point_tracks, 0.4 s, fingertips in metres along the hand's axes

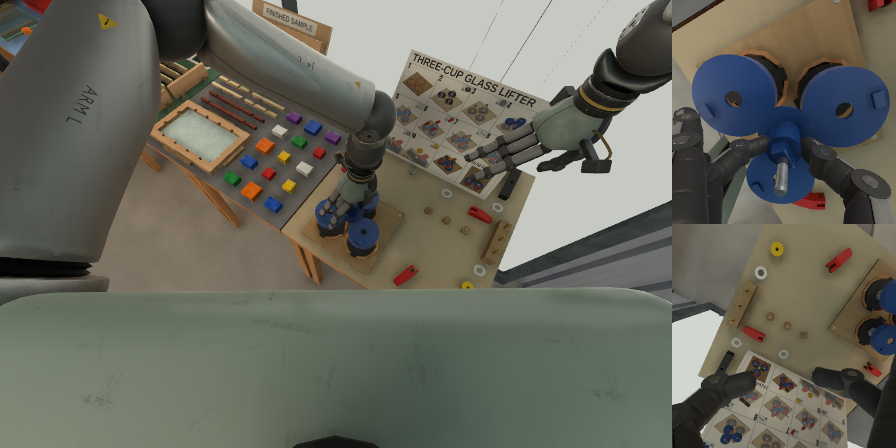R 356 -103 481, 0 43 90, -100 1 0, 45, tips 0 -32 129, 23 101 131, 0 31 130, -23 101 131. L 47 -43 678, -4 44 90, 89 -39 23, 23, tips 0 22 144, 23 -83 144, 0 -19 146, -23 -77 145. Base. Camera 722, 0 -42 -91
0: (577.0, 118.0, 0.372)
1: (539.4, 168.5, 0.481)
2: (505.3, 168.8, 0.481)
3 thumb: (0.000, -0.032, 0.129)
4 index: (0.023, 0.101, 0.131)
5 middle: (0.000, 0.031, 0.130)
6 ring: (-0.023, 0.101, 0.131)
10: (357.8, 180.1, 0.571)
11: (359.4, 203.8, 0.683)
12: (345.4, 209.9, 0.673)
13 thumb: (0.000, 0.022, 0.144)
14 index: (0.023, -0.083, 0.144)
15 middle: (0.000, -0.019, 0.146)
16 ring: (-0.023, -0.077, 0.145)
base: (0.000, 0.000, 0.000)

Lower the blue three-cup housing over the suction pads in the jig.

0: (576.9, 118.0, 0.372)
1: (539.4, 168.5, 0.481)
2: (505.3, 168.8, 0.481)
4 index: (0.023, 0.104, 0.128)
5 middle: (0.000, 0.031, 0.131)
6 ring: (-0.023, 0.104, 0.128)
10: (358.0, 182.1, 0.578)
11: (357.2, 206.2, 0.689)
12: (348.0, 210.2, 0.682)
13 thumb: (0.000, 0.000, 0.135)
14 index: (0.023, -0.088, 0.140)
15 middle: (0.000, 0.012, 0.130)
